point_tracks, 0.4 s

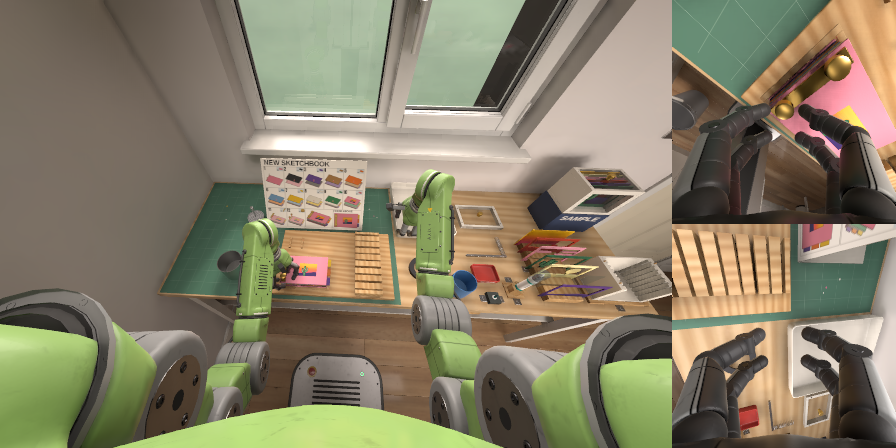R 238 -2 792, -3 35 94, 5 -94 35, 39, tips 19 -28 147, 18 28 147, -18 28 147, -18 -28 147. L -181 193 800, 10 65 75, 74 -56 39, 30, tips 19 23 146, 18 -23 146, -18 -22 146, -18 22 146. Base. Head 2 55. Camera 834, 0 -58 -82
0: (414.5, 208.6, 0.680)
1: (402.6, 230.4, 0.782)
2: (401.7, 214.7, 0.803)
3: (0.019, -0.028, 0.147)
4: (0.018, 0.028, 0.147)
5: (-0.018, 0.028, 0.147)
6: (-0.018, -0.028, 0.147)
10: (274.0, 259.3, 0.710)
11: (290.0, 272.6, 0.809)
12: (278.4, 281.8, 0.790)
13: (0.019, 0.023, 0.146)
14: (0.018, -0.023, 0.146)
15: (-0.018, -0.022, 0.146)
16: (-0.018, 0.022, 0.146)
base: (0.000, 0.000, 0.000)
head: (0.042, 0.954)

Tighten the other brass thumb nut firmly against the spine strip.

0: (414.5, 208.6, 0.680)
1: (402.6, 230.4, 0.782)
2: (401.7, 214.7, 0.802)
5: (-0.018, 0.027, 0.147)
10: (274.1, 253.0, 0.706)
11: (288.8, 263.6, 0.814)
12: (282.9, 276.0, 0.786)
13: (0.019, 0.024, 0.146)
15: (-0.018, -0.022, 0.147)
16: (-0.018, 0.022, 0.147)
